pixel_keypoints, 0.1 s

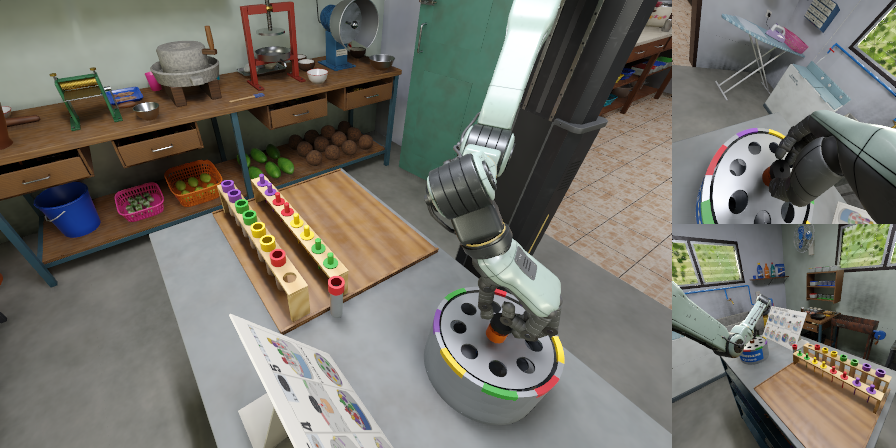R 280 155 558, 0 75 66, 86 33 -39, 31, tips 19 30 149, 31 79 150, 9 81 150, -13 48 79. Camera 648, 0 -76 -65

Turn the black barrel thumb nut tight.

R694567501652629501681648502t500500500i500495500m500502500r500500500
